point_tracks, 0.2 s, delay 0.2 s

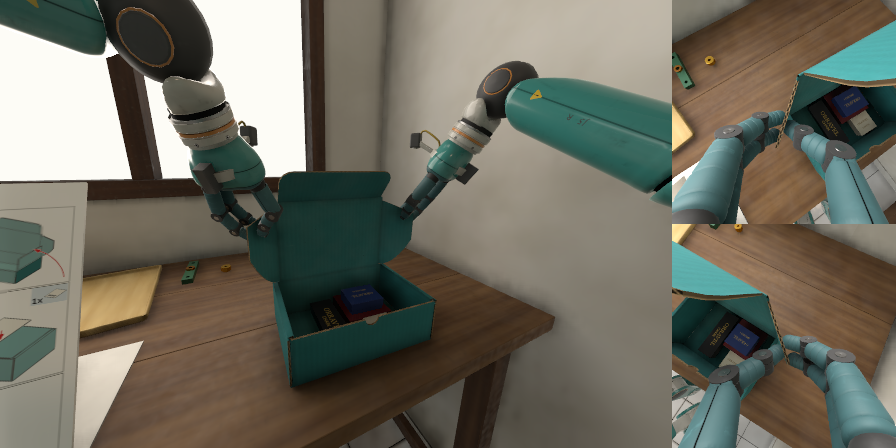R 143 -23 450, -44 73 53, 56 -24 80, 0, tips 0 -7 143, 12 6 145, -12 10 146. L -123 7 351, 8 69 72, 98 8 -19, 0, tips 0 7 145, 12 -6 146, -12 -10 147. Base. Head -4 14. Camera 282, 0 -97 -24
0: (448.9, 159.1, 0.387)
1: (404.9, 212.4, 0.442)
2: (407.9, 210.5, 0.458)
3: (0.000, -0.007, 0.143)
4: (0.012, 0.006, 0.145)
5: (-0.012, 0.010, 0.146)
10: (222.8, 158.6, 0.265)
11: (262.2, 227.9, 0.349)
12: (250.6, 226.8, 0.353)
13: (0.000, 0.007, 0.145)
14: (0.012, -0.006, 0.146)
15: (-0.012, -0.010, 0.147)
base: (0.000, 0.000, 0.000)
head: (-0.068, 0.245)

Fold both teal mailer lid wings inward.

0: (443.8, 159.6, 0.363)
1: (400.8, 214.4, 0.431)
2: (407.0, 213.1, 0.443)
3: (0.000, 0.002, 0.139)
4: (0.012, -0.002, 0.141)
5: (-0.012, -0.003, 0.141)
10: (249.3, 158.7, 0.262)
11: (272.3, 228.5, 0.348)
12: (259.1, 228.7, 0.347)
13: (0.000, -0.007, 0.138)
14: (0.012, 0.003, 0.142)
15: (-0.012, 0.005, 0.140)
